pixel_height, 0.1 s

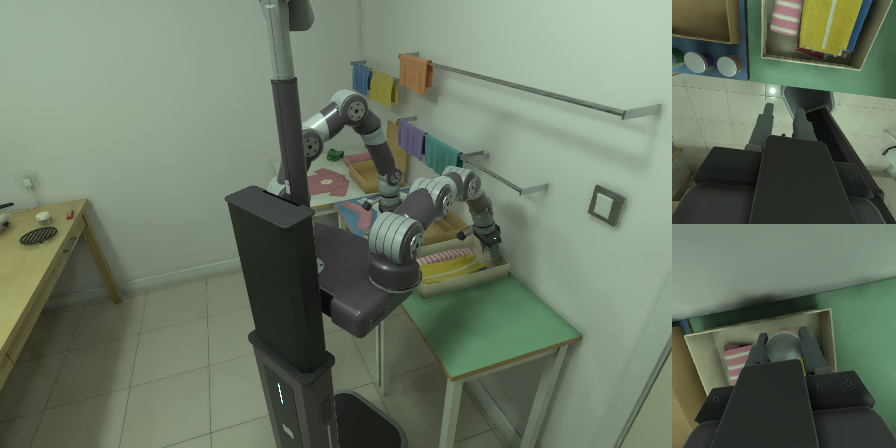R 519 856 1194, 32 94 10, 29 0 -96, 43. L 144 735 1176, 1 100 -1, 23 -1 -97, 30. Base. Camera 927, -3 50 86, 100 6 0

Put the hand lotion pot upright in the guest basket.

R489255057500500500496 B500500500
